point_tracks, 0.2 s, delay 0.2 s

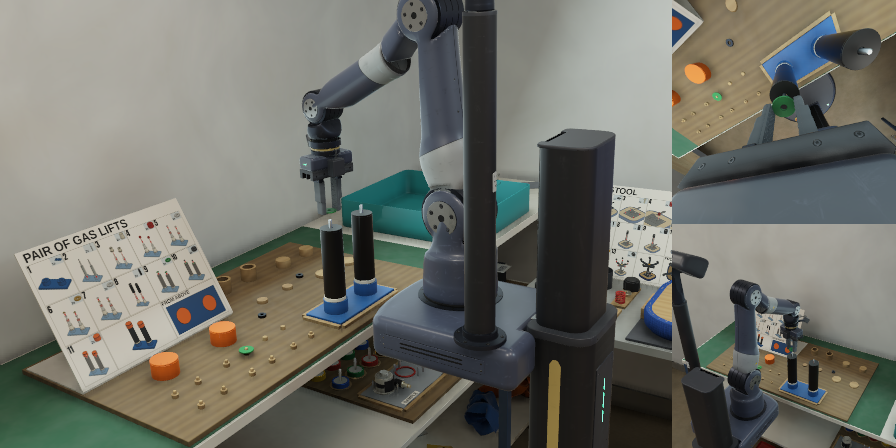R -15 -38 1708, 6 95 31, 78 -24 58, 30. Base. Camera 1589, -6 -95 -31
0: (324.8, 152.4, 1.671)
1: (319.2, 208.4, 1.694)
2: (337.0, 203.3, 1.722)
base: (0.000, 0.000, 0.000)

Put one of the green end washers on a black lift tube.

0: (325.4, 162.1, 1.677)
1: (325.1, 216.2, 1.709)
2: (332.2, 214.1, 1.721)
